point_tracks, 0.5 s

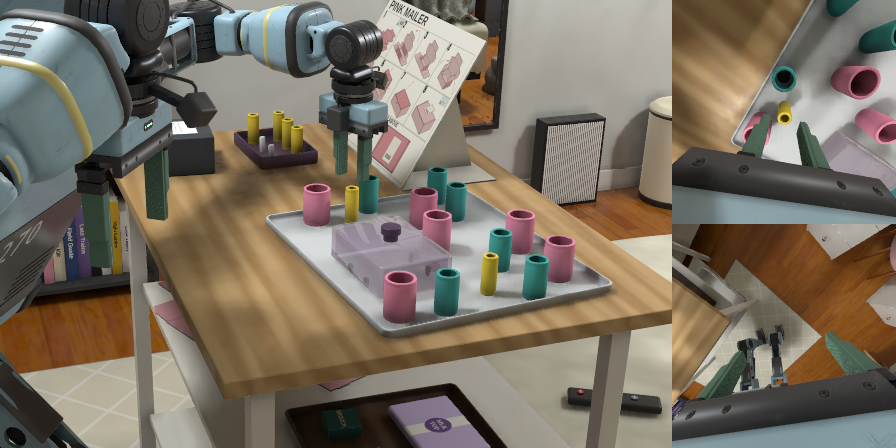R -197 5 1042, -2 92 38, -28 37 -89, 110. L 26 -88 1781, -1 92 39, 71 28 -64, 38. Base. Camera 698, 2 -92 -38
0: (122.3, 107.5, 0.996)
1: (158.0, 204.5, 1.100)
2: (97.6, 254.9, 0.984)
10: (352.2, 98.3, 1.734)
11: (364.2, 173.6, 1.762)
12: (338.4, 164.9, 1.800)
base: (0.000, 0.000, 0.000)

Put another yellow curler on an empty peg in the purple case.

0: (122.3, 107.7, 0.995)
1: (158.1, 204.7, 1.099)
2: (97.6, 255.2, 0.984)
10: (353.6, 120.1, 1.748)
11: (363.4, 193.9, 1.778)
12: (340.9, 185.6, 1.811)
